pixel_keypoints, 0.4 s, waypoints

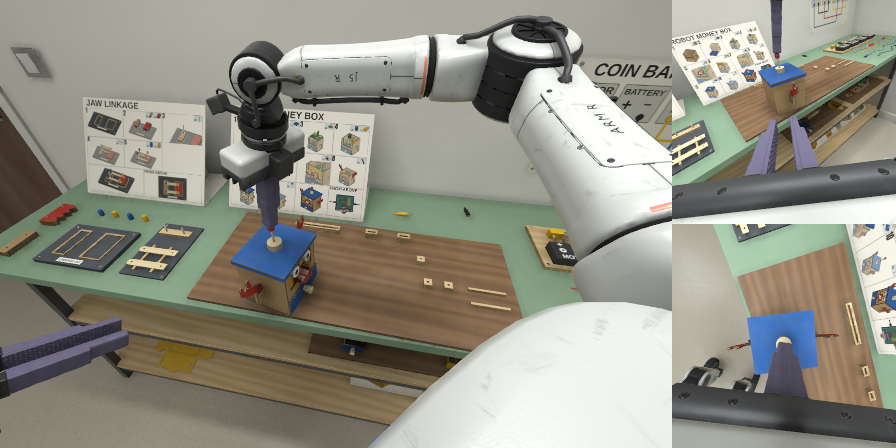R -124 -9 557, -11 69 71, 61 -52 60, 0. L -322 159 433, 64 -13 76, 72 45 -53, 20. Base. Head -39 40. Camera 559, 0 -77 -64

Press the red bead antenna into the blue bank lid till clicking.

R431410501429496496440486502 L156723507284674505275648505 B500500500
